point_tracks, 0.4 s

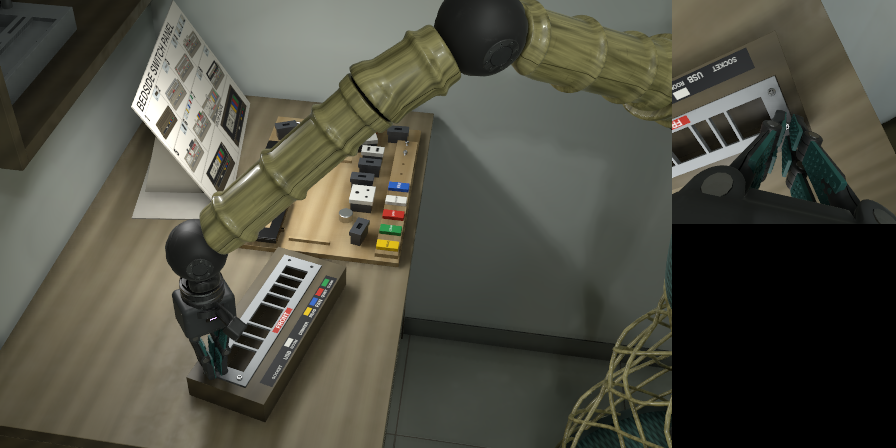R -195 212 1317, -1 76 65, -88 30 -37, 7. Base. Camera 1868, 0 -76 -65
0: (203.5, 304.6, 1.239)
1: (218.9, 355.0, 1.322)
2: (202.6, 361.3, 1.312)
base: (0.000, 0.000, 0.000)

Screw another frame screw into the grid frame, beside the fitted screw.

0: (206.1, 305.3, 1.240)
1: (219.7, 359.3, 1.317)
2: (207.3, 357.9, 1.319)
